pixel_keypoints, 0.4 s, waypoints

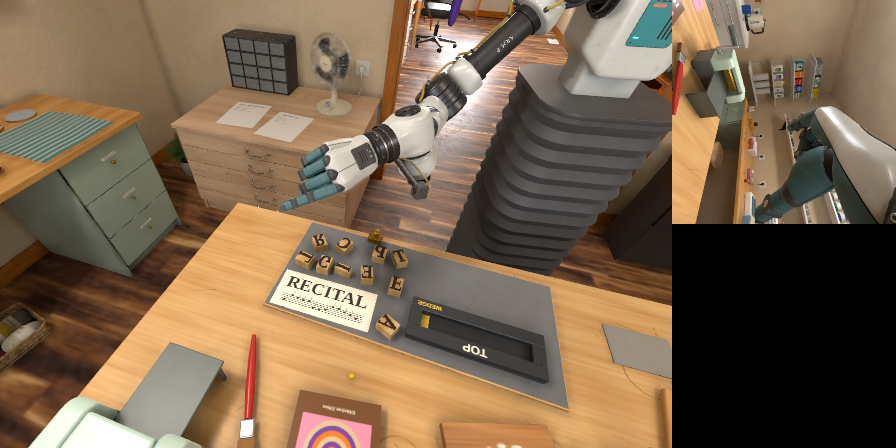R -57 -45 520, -85 37 37, -26 30 -92, 72, tips 15 -12 123, 15 105 124, 6 44 75, -10 40 66, -21 39 60. Base. Camera 559, 2 -71 -70

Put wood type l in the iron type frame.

R502404530478478539441473582t500500500i501500501m500500501r500500500l500500500 B500501500
